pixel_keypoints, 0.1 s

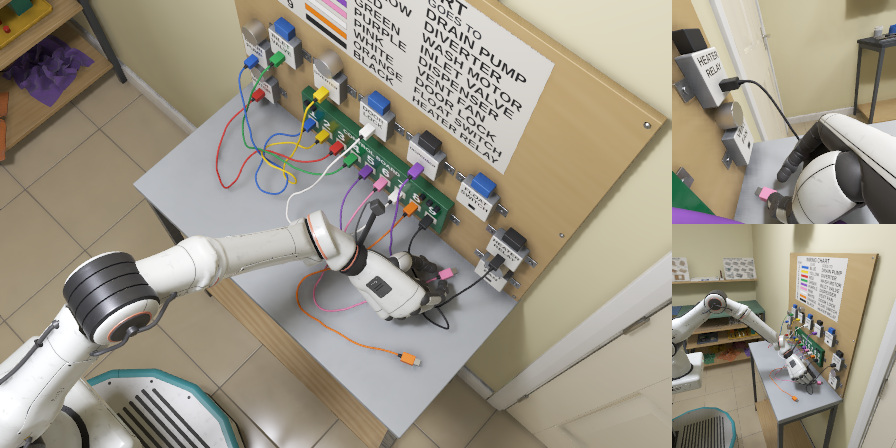R 198 106 1389, 61 -7 79, 48 82 -31, 6, tips 22 47 175, 22 86 177, 9 61 102, -14 57 91, -30 56 82. Base. Camera 1368, -1 -38 -92

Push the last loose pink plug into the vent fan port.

R565590501593566502602589500t499494501i499506501m500501504r500501502l501499502 B500500500
